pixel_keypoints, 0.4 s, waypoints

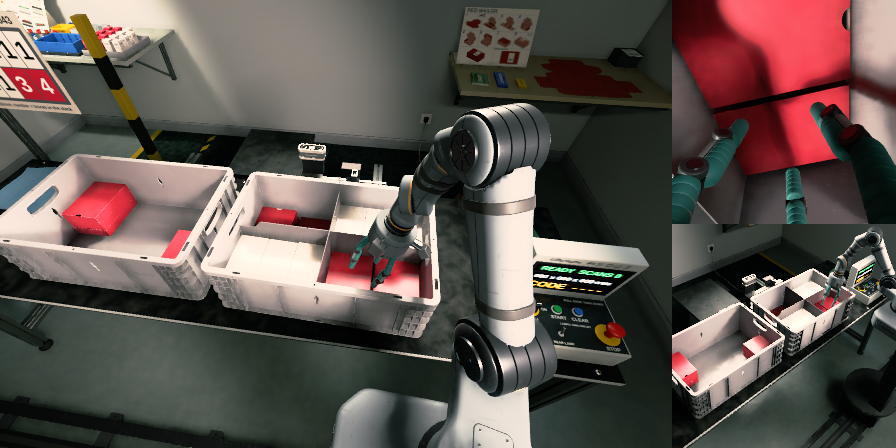R 88 122 829, -25 61 75, 33 79 -52, 74. Base. Head 10 49. Camera 872, 0 -66 -75

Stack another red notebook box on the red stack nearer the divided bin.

R546546545522556537534600543 B500500500
